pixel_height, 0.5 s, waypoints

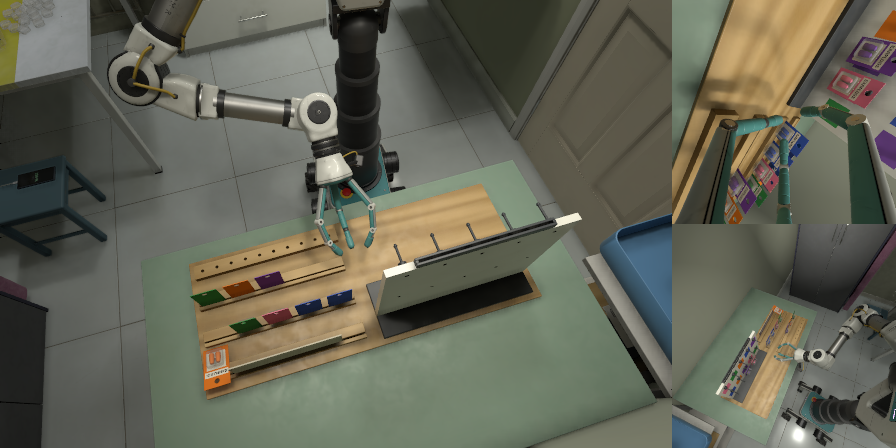R 6 818 353, 24 62 -75, 18 -79 -59, 40, tips 0 -9 200, 31 17 200, -31 18 200. Base. Camera 889, -3 90 44, 100 4 0

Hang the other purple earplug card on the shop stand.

R262250058507500502501t500500500i500500500m501500500 B500500500
